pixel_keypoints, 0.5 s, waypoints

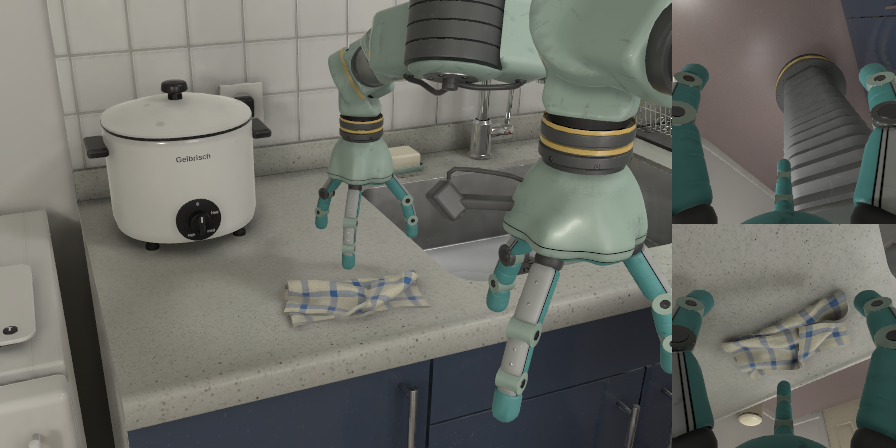R 35 16 1111, 1 91 41, 73 28 -63, 140, tips 0 -78 147, 67 39 147, -68 39 147. L 166 93 576, 1 91 41, -37 -38 85, 142, tips 0 82 147, 71 -41 147, -71 -41 147. Camera 1398, 0 -91 -41

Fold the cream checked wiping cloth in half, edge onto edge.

R530408502482519473580532528t500506500i492496500m506496500 L739462500661608500794778501
